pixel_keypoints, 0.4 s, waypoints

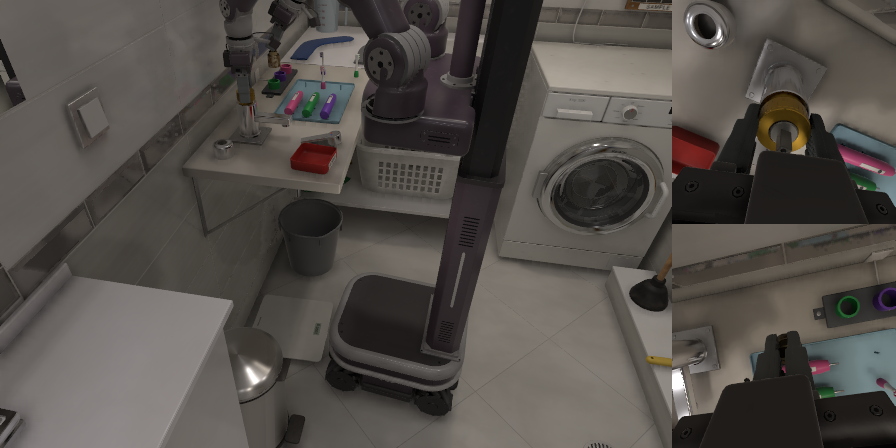R -190 -536 1393, -48 63 62, 21 -60 77, 9. L -245 -354 1270, -1 79 62, -6 -62 78, 48. Base. Camera 1491, 1 -79 -62

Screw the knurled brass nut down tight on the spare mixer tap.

R452176500434232503437230498 L405238501418301491400309509 B500500500
